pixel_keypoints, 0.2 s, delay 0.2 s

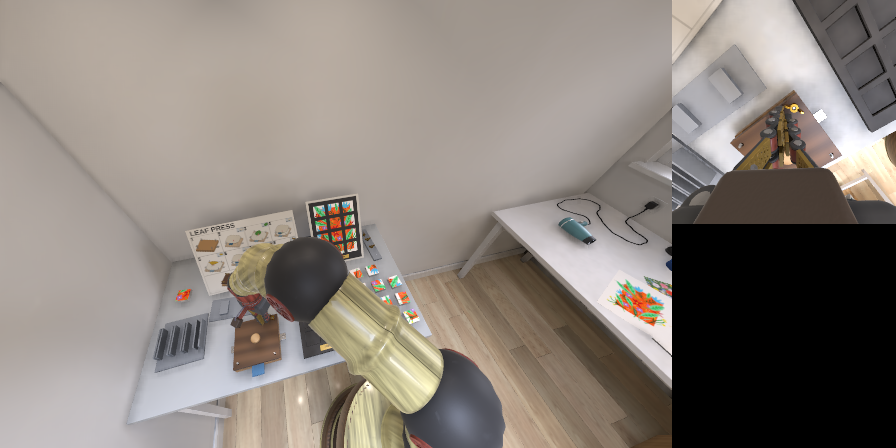R -266 354 839, -1 68 73, 93 27 -24, 0. Base. Camera 924, 1 -68 -73

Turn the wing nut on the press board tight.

R435604530438623527443626527 B500500500
